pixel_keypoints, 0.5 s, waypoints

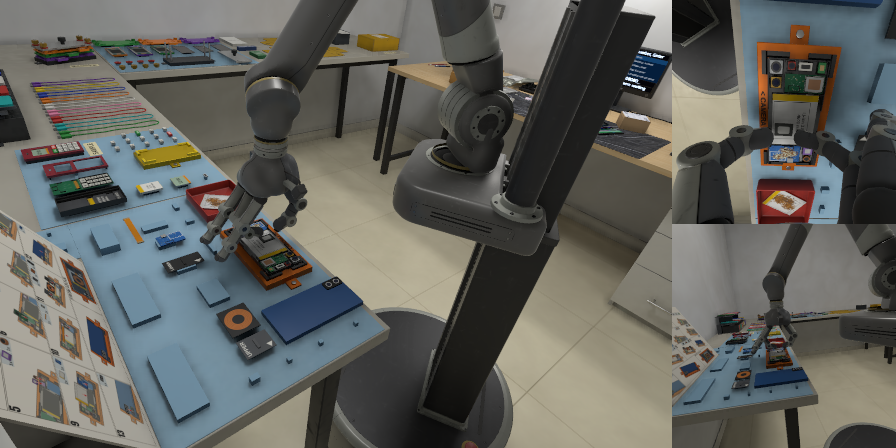R -138 15 825, -12 83 55, -78 27 -57, 24, tips 0 -25 158, 30 115 166, 0 22 160, -30 117 164. Base. Camera 534, 10 -82 -56

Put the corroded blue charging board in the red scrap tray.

R433426495441501495422510495t500500500i500510491m500500500r500507494 B500500500
